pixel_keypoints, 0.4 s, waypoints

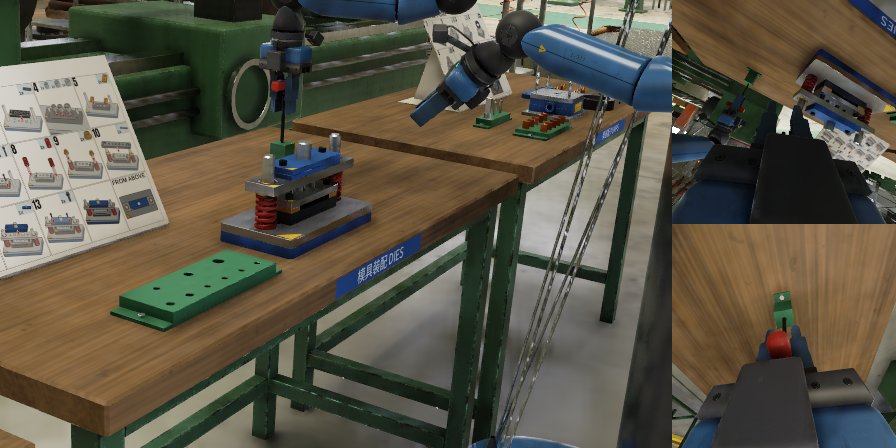R -106 -236 2007, -6 95 30, -87 -20 45, 22. L 149 -190 1708, -63 48 61, -37 51 -78, 22. Base. Camera 529, 7 -95 -30

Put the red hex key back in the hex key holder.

R450241502452331505443328500 L635273500 B500500500
